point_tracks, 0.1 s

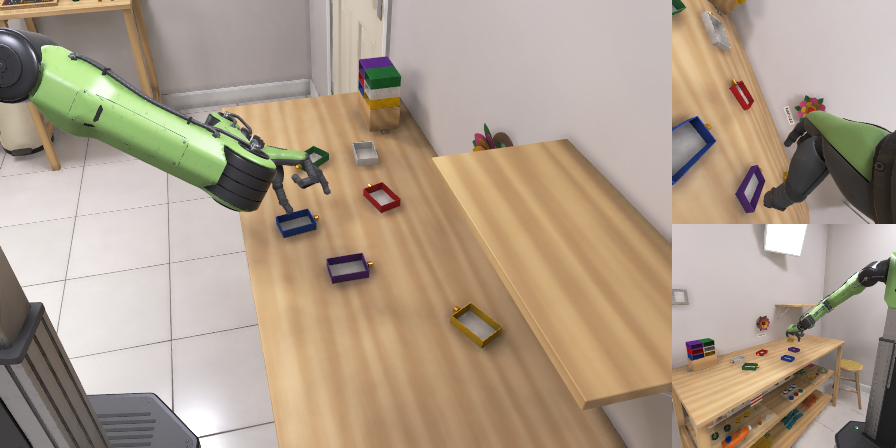R -60 -54 1229, 43 88 19, 87 -46 18, 50, tips 15 3 125, 15 91 125, 6 44 74, -10 40 66. Base. Camera 895, -1 -76 -65
0: (280.5, 144.8, 1.207)
1: (291.6, 204.8, 1.223)
2: (320.9, 189.6, 1.235)
3: (0.015, 0.003, 0.125)
4: (0.015, 0.091, 0.125)
5: (0.006, 0.044, 0.074)
6: (-0.010, 0.040, 0.066)
base: (0.000, 0.000, 0.000)

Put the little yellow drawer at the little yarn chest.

0: (280.7, 153.9, 1.222)
1: (292.2, 212.9, 1.238)
2: (321.1, 197.6, 1.250)
3: (0.015, 0.002, 0.124)
4: (0.016, 0.091, 0.125)
